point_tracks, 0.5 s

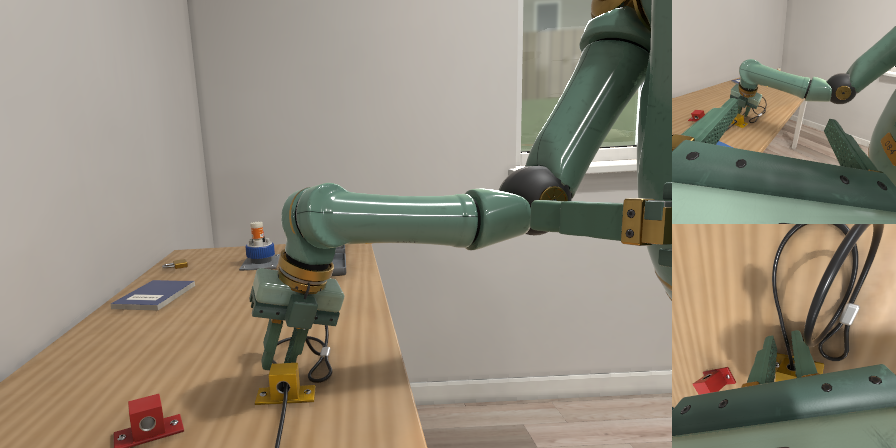R -77 183 661, -27 92 29, 93 17 32, 21. L 202 -6 361, -40 -8 91, 92 -1 40, 110. Camera 1183, -6 -98 -20
0: (300.4, 280.0, 0.626)
1: (263.3, 357.3, 0.654)
2: (292.5, 359.9, 0.667)
10: (821.0, 229.0, 0.251)
11: (665.1, 214.3, 0.387)
12: (542.6, 215.1, 0.335)

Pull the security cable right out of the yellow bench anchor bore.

0: (300.1, 285.1, 0.628)
1: (263.0, 361.9, 0.656)
2: (292.1, 364.5, 0.669)
10: (821.0, 228.8, 0.252)
11: (665.2, 214.2, 0.387)
12: (542.7, 214.9, 0.335)
